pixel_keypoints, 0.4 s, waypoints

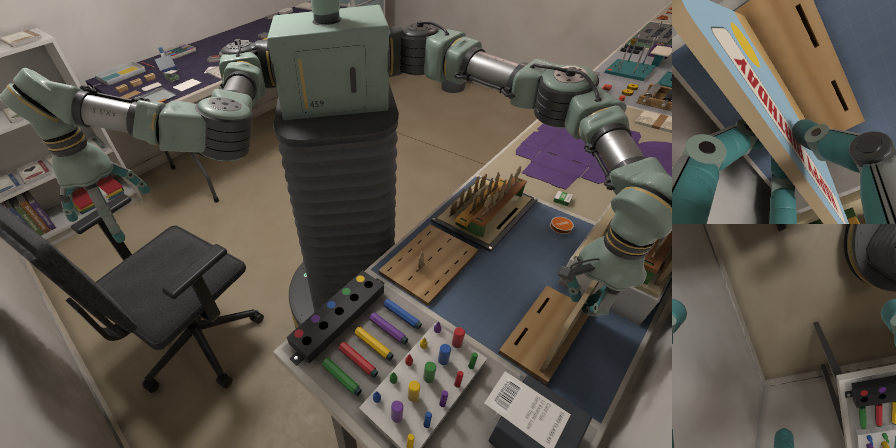R -445 -24 773, 9 72 69, 100 -8 -4, 142, tips 0 -82 147, 71 41 147, -71 41 147. L 462 141 715, 6 71 70, -71 -46 53, 10, tips 0 16 147, 11 -6 147, -9 -6 147. Base. Camera 781, -9 -72 -68

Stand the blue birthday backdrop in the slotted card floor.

R244406500237486500316475500i500500500 L779543490744602487755612495t500487493i485509490m517511489 B500500500
